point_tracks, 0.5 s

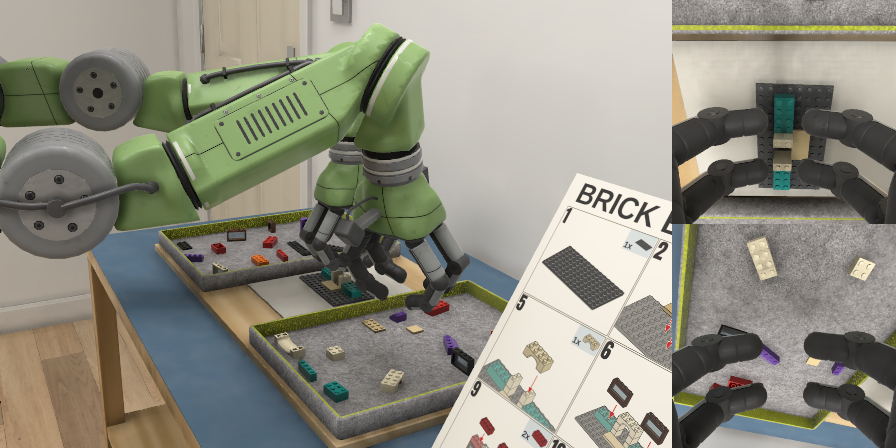R 78 79 816, 13 87 48, -79 -20 58, 24, tips 18 -20 131, 18 20 130, -18 20 130, -18 -20 131. L 20 57 1017, 0 95 31, -89 14 -43, 19, tips 19 18 130, 18 -17 131, -18 -17 131, -18 17 131. Base. Camera 425, 1 -95 -31
0: (395.4, 198.3, 0.758)
1: (422.9, 300.0, 0.803)
2: (389.4, 289.7, 0.829)
3: (0.018, -0.020, 0.131)
4: (0.018, 0.020, 0.130)
5: (-0.018, 0.020, 0.130)
6: (-0.018, -0.020, 0.131)
10: (350.4, 180.0, 0.980)
11: (336.8, 267.3, 1.009)
12: (362.1, 262.7, 1.026)
13: (0.019, 0.018, 0.130)
14: (0.018, -0.017, 0.131)
15: (-0.018, -0.017, 0.131)
16: (-0.018, 0.017, 0.131)
base: (0.000, 0.000, 0.000)

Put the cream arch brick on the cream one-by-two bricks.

0: (397.2, 209.7, 0.758)
1: (421.9, 312.8, 0.801)
2: (386.3, 303.2, 0.824)
3: (0.018, -0.020, 0.130)
4: (0.018, 0.020, 0.131)
5: (-0.018, 0.020, 0.131)
10: (343.7, 171.0, 0.987)
11: (328.7, 257.5, 1.018)
12: (358.2, 253.4, 1.033)
13: (0.019, 0.020, 0.130)
14: (0.018, -0.021, 0.131)
15: (-0.018, -0.020, 0.131)
16: (-0.018, 0.020, 0.131)
